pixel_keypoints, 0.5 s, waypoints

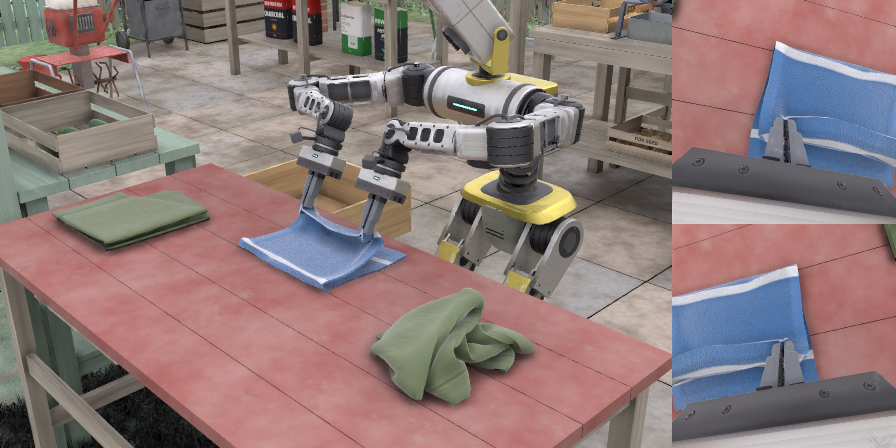R -67 -51 1933, -34 94 7, -66 -28 70, 4. L 66 8 1786, -34 94 6, -65 -28 70, 4. Base. Camera 1609, -3 -91 -40

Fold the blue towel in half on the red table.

R501408519484480517479476514 L563441520538515515543518518 B500500500
